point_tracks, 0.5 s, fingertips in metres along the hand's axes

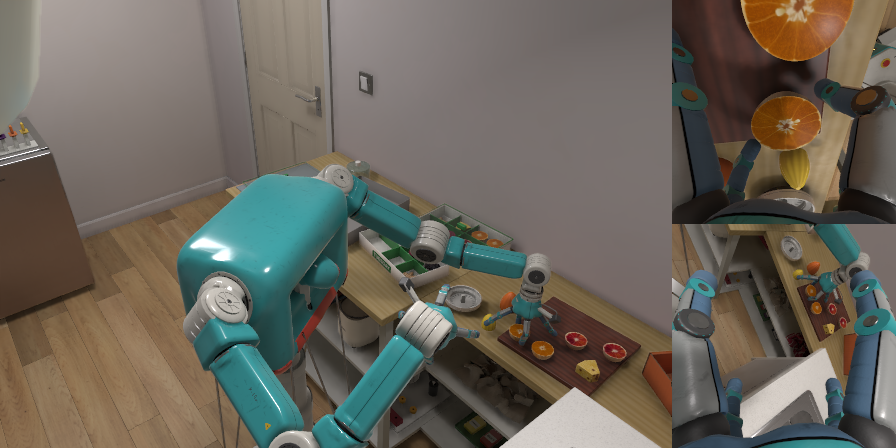R 199 196 1095, 28 14 95, 93 21 -30, 126, tips 0 -73 123, 72 0 123, 0 72 123, -72 0 123. L 523 304 1590, -4 86 52, -16 50 -85, 70, tips 0 41 123, 92 0 112, 0 -41 123, -96 0 109. Base. Camera 1172, -3 -84 -54
0: (429.8, 325.8, 0.981)
1: (400.9, 313.8, 1.117)
2: (474.5, 333.4, 1.073)
3 thumb: (0.000, -0.073, 0.123)
4 index: (0.072, 0.000, 0.123)
5 middle: (0.000, 0.072, 0.123)
6 ring: (-0.072, 0.000, 0.123)
10: (528.6, 296.9, 1.528)
11: (521.2, 340.9, 1.552)
12: (517.5, 319.9, 1.628)
13 thumb: (0.000, 0.041, 0.123)
14 index: (0.092, 0.000, 0.112)
15 middle: (0.000, -0.041, 0.123)
16 ring: (-0.096, 0.000, 0.109)
base: (0.000, 0.000, 0.000)

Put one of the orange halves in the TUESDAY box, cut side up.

0: (429.9, 325.8, 0.981)
1: (401.0, 313.9, 1.117)
2: (474.7, 333.5, 1.073)
10: (528.8, 296.8, 1.528)
11: (521.2, 339.6, 1.556)
12: (517.9, 321.0, 1.623)
13 thumb: (0.000, 0.036, 0.123)
14 index: (0.096, 0.000, 0.108)
15 middle: (0.000, -0.036, 0.123)
16 ring: (-0.096, 0.000, 0.108)
